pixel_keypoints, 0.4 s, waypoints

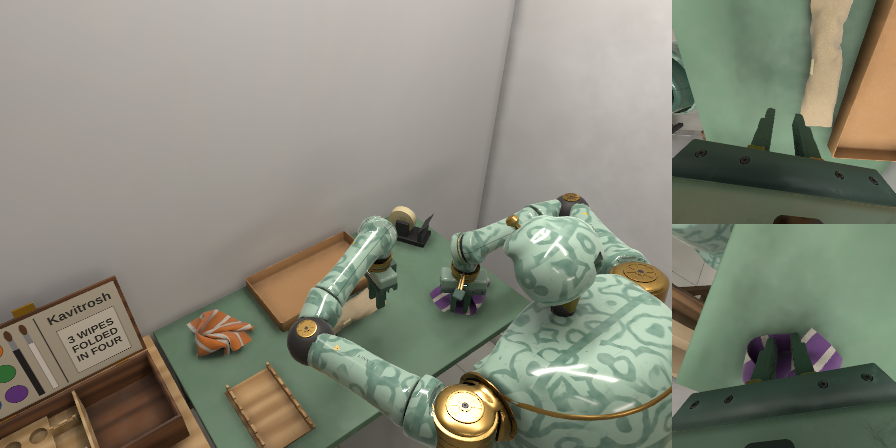R 322 218 1405, 4 77 63, -99 -5 12, 21. L 100 183 1315, 4 77 64, -45 -56 70, 26. Base. Camera 1087, -4 -77 -64

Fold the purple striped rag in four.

R626575501627623501614622501 L540557500
